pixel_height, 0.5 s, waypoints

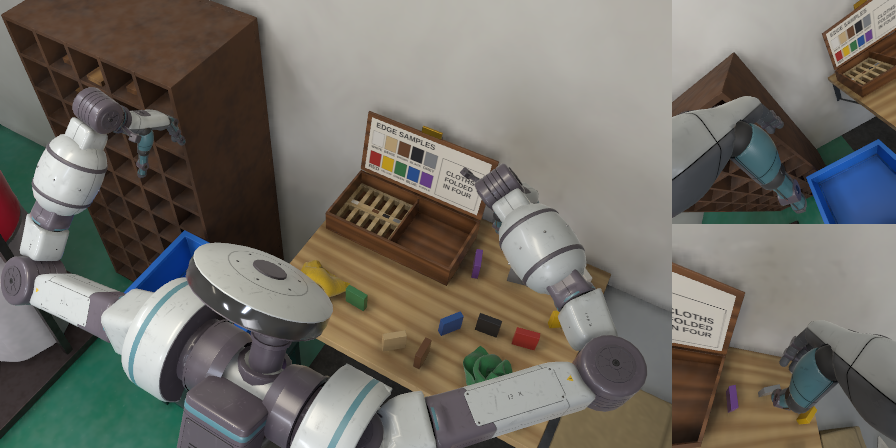R 432 1274 1070, 0 100 1, 81 0 58, 44, tips 21 26 153, 30 91 154, 6 90 154. L -461 1187 1230, 0 100 0, -52 0 -85, 119, tips 21 14 152, 30 -130 154, 6 -130 154. Base. Camera 1524, 0 77 64, 100 1 0

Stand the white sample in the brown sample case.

R578249173501527500502t500499500i500501500m500501500 L160154336500500500500 B500500500
